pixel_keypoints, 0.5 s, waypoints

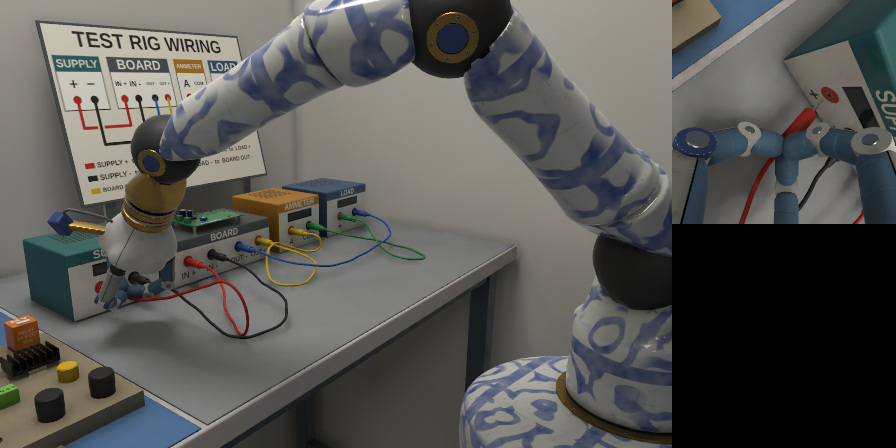R -286 97 755, -41 71 57, 28 -50 82, 1, tips 0 -9 133, 6 3 130, -7 7 134. Base. Camera 323, 0 -97 -25

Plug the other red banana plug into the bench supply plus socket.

R304510501282608503289597498t500507495i496498497m509492492 B500500500
